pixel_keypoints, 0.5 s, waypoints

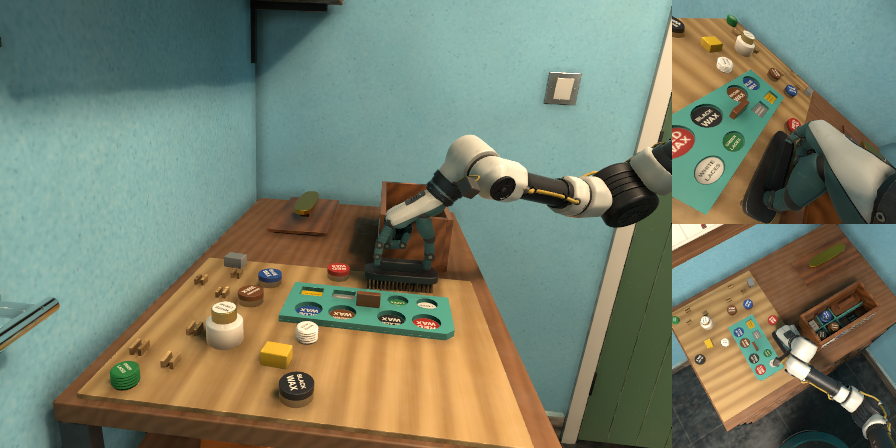R 125 70 853, -4 95 32, -99 -7 8, 50, tips 15 3 124, 15 93 126, 6 44 72, -10 41 64, -21 39 58. Base. Camera 395, 5 -95 -32

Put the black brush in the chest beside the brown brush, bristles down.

R574410475583508477553505475t500519500i501481500m500500494r500500494l501500495 B500500500
